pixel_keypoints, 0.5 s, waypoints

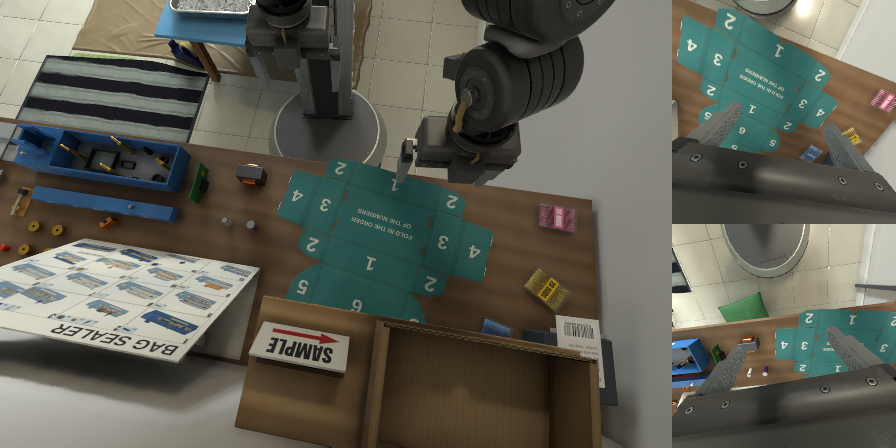R -62 -246 523, 3 26 97, 100 6 -5, 110. L 161 -73 466, 3 26 97, 100 6 -4, 110. Base. Camera 1456, -3 -26 -97

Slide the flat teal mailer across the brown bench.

R450191501427284501500288501 L632365499645432499560425499 B483498621
